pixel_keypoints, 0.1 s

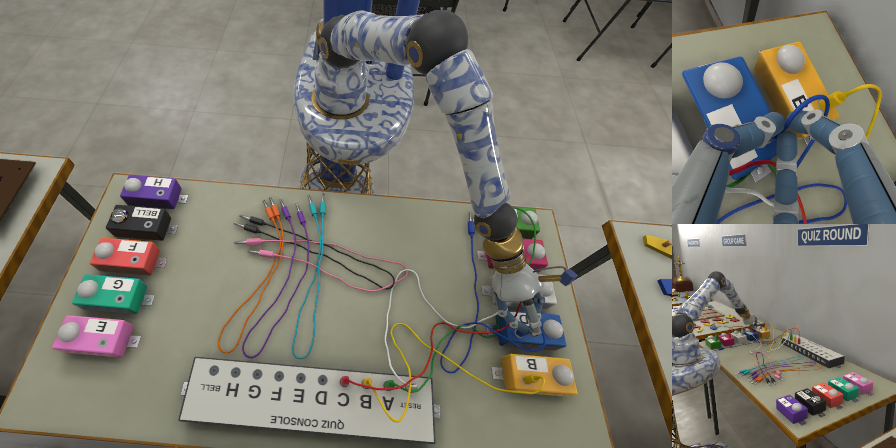R 401 209 745, 42 86 29, -82 49 -30, 5, tips 0 -8 148, 9 6 148, -9 8 146. Base. Camera 844, 3 -49 -87

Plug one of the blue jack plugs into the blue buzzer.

R672584520691649519685657521t500502499i496497498m500497500 B500500500
